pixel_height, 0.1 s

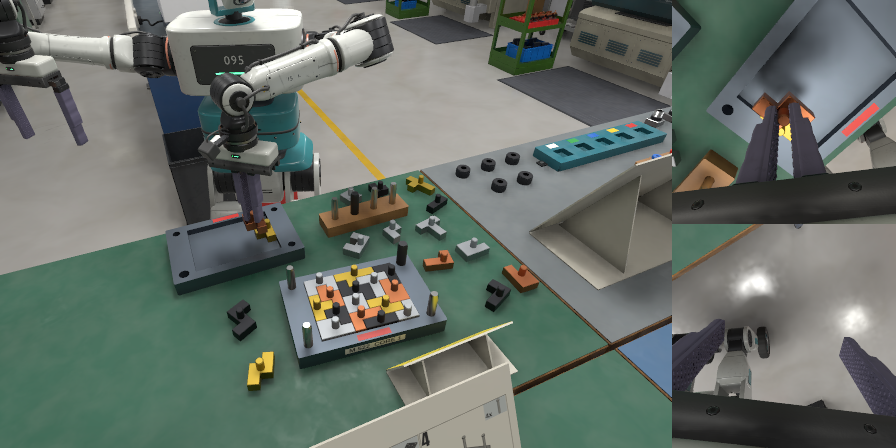R -623 419 841, 0 100 0, -97 -1 24, 128. L -183 539 704, 0 100 0, -96 0 29, 13. Base. Camera 638, -1 63 78, 100 2 0

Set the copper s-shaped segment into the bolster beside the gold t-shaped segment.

R053134218 L253218085500500500487 B500500500
